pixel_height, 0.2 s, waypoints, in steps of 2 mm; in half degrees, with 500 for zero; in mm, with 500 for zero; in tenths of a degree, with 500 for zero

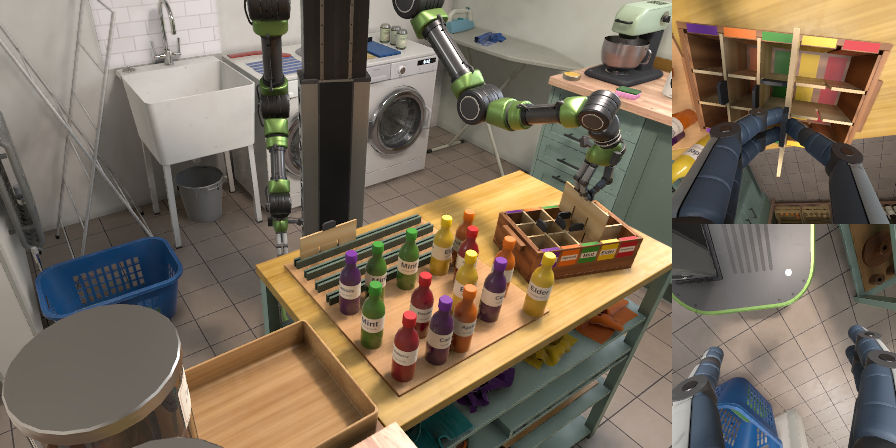R -189 1158 1549, 1 100 -9, 15 -9 -98, 126, tips 0 -75 146, 12 74 147, -12 74 147. L 672 674 1160, -10 99 -3, 96 11 24, 0, tips 0 9 144, 12 -7 146, -12 -8 146. Base. Camera 1731, 1 56 83, 100 -1 0

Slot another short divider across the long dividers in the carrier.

R281247287i500500500m500500500 L586194525500500500500t500481490i500520489m500518491 B500500500
